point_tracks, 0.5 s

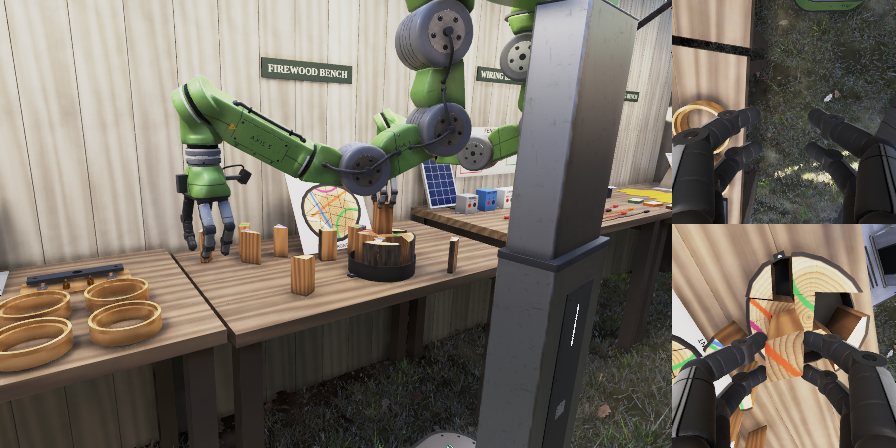R 153 -69 1372, -2 97 24, 22 24 -95, 29, tips 18 -22 146, 18 23 146, -18 23 146, -18 -23 146. L -236 40 779, -2 97 25, 64 20 -74, 43, tips 18 29 147, 18 -30 147, -18 -29 146, -18 30 146. Base. Camera 484, 2 -97 -25
0: (383.7, 164.9, 1.344)
1: (379.6, 200.5, 1.395)
2: (384.5, 203.3, 1.349)
3: (0.018, -0.022, 0.146)
4: (0.018, 0.023, 0.146)
5: (-0.018, 0.023, 0.146)
6: (-0.018, -0.023, 0.146)
10: (203.8, 180.0, 0.749)
11: (214.8, 248.7, 0.755)
12: (200.7, 240.5, 0.802)
13: (0.018, 0.029, 0.147)
14: (0.018, -0.030, 0.147)
15: (-0.018, -0.029, 0.146)
16: (-0.018, 0.030, 0.146)
base: (0.000, 0.000, 0.000)

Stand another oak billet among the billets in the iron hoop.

0: (383.2, 174.9, 1.350)
1: (380.0, 210.3, 1.396)
2: (383.3, 212.6, 1.364)
3: (0.018, -0.007, 0.141)
4: (0.018, 0.002, 0.138)
5: (-0.018, 0.002, 0.138)
6: (-0.018, -0.002, 0.139)
10: (203.9, 179.9, 0.749)
11: (214.8, 248.7, 0.755)
12: (200.8, 240.4, 0.802)
14: (0.018, -0.030, 0.146)
15: (-0.018, -0.029, 0.147)
16: (-0.018, 0.029, 0.146)
